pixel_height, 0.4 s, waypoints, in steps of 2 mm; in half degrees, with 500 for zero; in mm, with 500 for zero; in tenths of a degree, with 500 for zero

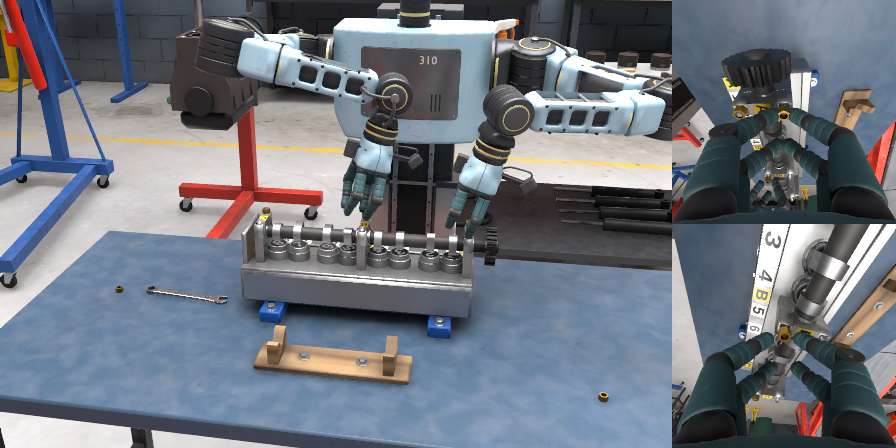R 34 522 1230, -29 96 -4, 15 0 -99, 19, tips 19 -18 131, 19 18 131, -19 15 130, -19 -16 130. L 215 525 1154, -28 96 8, -26 0 -97, 8, tips 19 12 130, 19 -12 130, -19 -7 128, -19 5 128. Base. Camera 1516, 0 41 91, 100 1 0

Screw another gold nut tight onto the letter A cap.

R361209497499377500501t500501500i500500500m500503501r500497501 L465222495500617501492t500493498i500514494m500507497r500493497 B500500500
